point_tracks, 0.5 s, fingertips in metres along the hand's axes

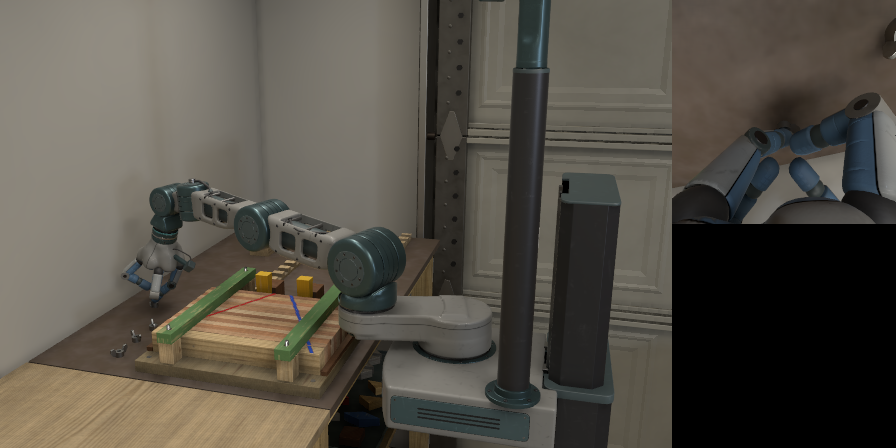R -440 176 1787, -23 89 40, -97 -16 -20, 1, tips 0 1 157, 21 0 125, 0 21 124, -20 0 125. Base. Camera 679, -1 -96 -27
0: (160.7, 252.3, 1.739)
1: (158.3, 295.9, 1.789)
2: (149.7, 294.7, 1.785)
3 thumb: (0.000, 0.001, 0.157)
4 index: (0.021, 0.000, 0.125)
5 middle: (0.000, 0.021, 0.124)
6 ring: (-0.020, 0.000, 0.125)
base: (0.000, 0.000, 0.000)

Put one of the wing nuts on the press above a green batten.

0: (172.6, 254.9, 1.722)
1: (170.4, 299.0, 1.772)
2: (161.0, 297.7, 1.767)
3 thumb: (0.000, -0.001, 0.158)
5 middle: (0.000, 0.021, 0.125)
